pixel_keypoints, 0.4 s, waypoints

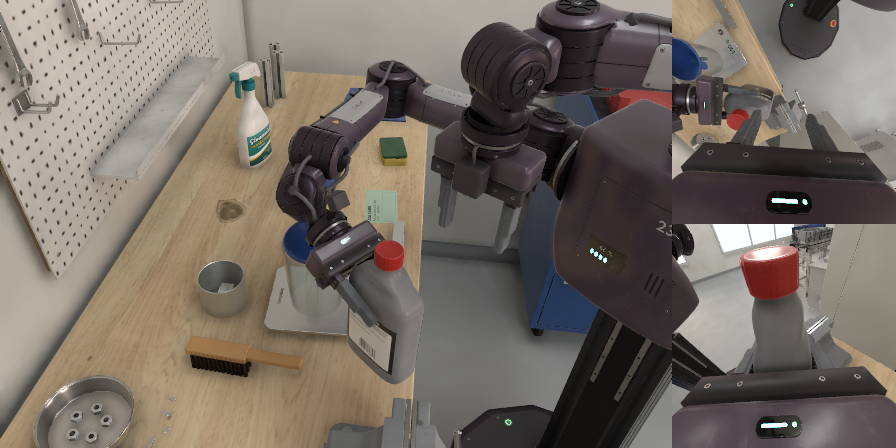R 72 116 802, 60 75 -29, -76 42 -49, 57. L 166 5 680, 1 76 65, 76 41 -50, 64. Camera 1739, 0 -77 -64

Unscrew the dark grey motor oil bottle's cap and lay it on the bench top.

R547560515615632517587670521 L652379500
